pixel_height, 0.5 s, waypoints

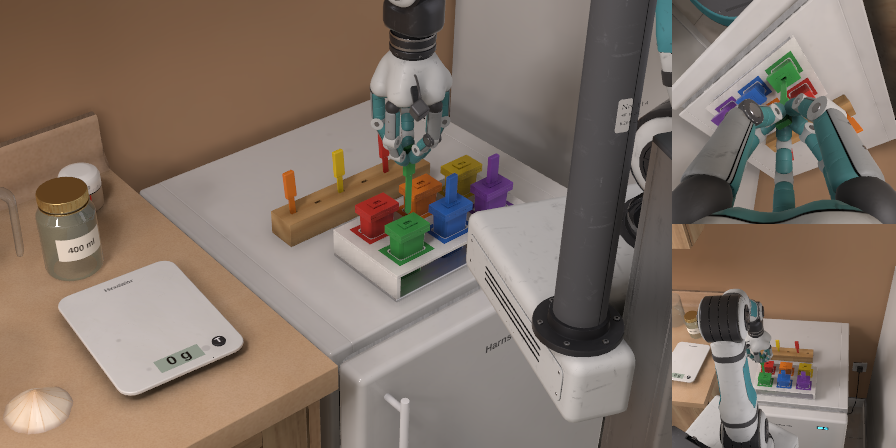R 88 787 1293, 0 100 1, -62 -1 79, 5, tips 0 -9 146, 14 -4 147, 6 9 147, -6 9 147, -14 -5 147. Base. Camera 1001, -1 57 82, 100 1 0

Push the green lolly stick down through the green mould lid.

R408165190501499500497t500514491i477506485m488483486r511482486l523507485 B500500500
